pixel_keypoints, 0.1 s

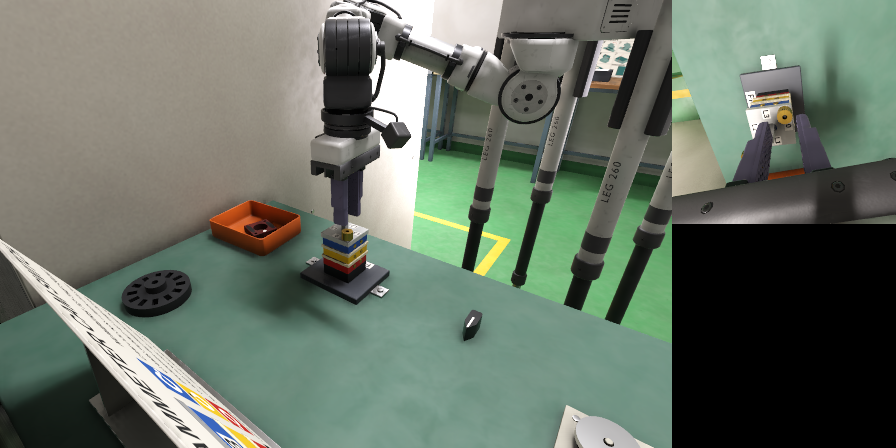R 17 -18 567, 1 88 47, -55 40 -73, 27. Base. Camera 390, -1 -88 -47

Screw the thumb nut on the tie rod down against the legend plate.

R510361497510469503510490491 B500500500
